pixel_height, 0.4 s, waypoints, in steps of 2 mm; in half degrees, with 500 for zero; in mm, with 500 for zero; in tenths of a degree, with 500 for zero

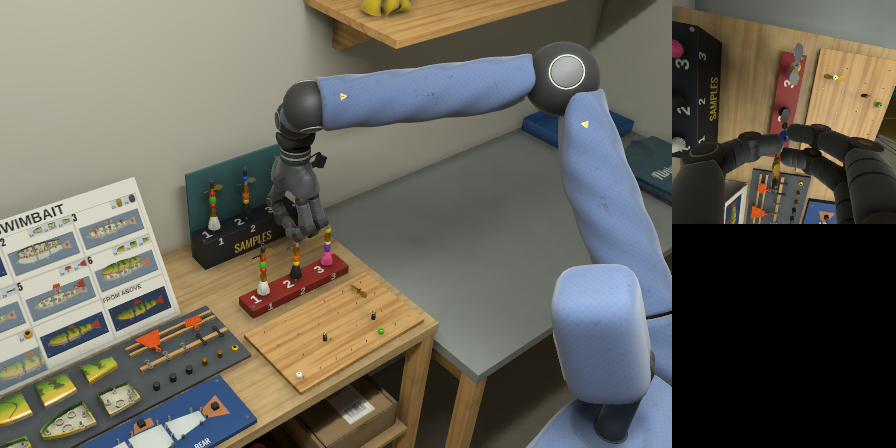R -43 897 1195, 0 100 0, 71 0 -71, 0, tips 0 -13 159, 15 12 161, -15 6 158. Base. Camera 1937, 3 59 81, 100 -5 0

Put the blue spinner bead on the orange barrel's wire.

R293234516500501500500t500504498i500494498m500501500 B500500500
